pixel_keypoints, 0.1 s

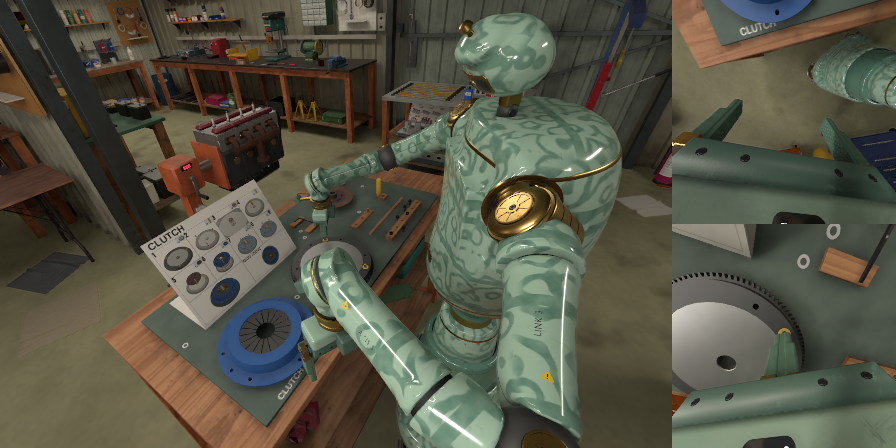R -42 34 1110, 7 80 59, 8 -59 80, 0. L 9 247 580, 7 81 59, 87 -34 36, 110. Base. Camera 750, -7 -80 -59

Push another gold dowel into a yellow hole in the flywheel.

R485477511488520511489515511 L498634503531670502472722502 B500500500
